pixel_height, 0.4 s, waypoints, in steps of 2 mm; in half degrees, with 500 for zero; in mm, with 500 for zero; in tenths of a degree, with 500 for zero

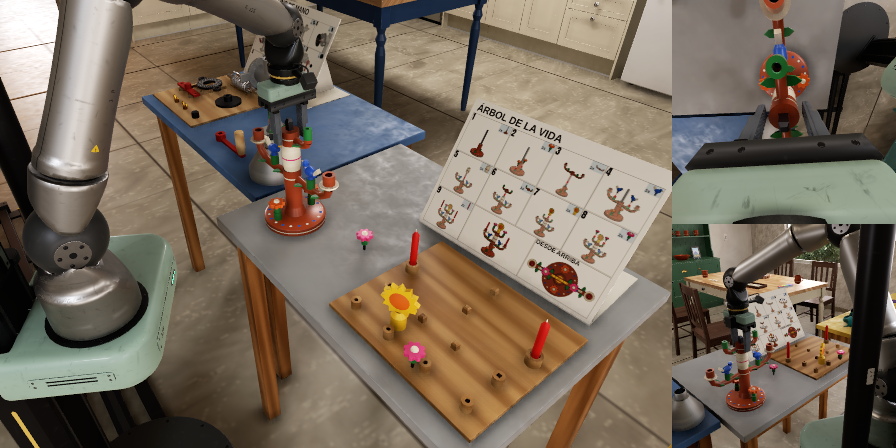R -100 496 971, 0 100 0, -77 0 -63, 51. Base. Camera 1514, 0 60 80, 100 1 0

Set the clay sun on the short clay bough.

R288124521 B500500500
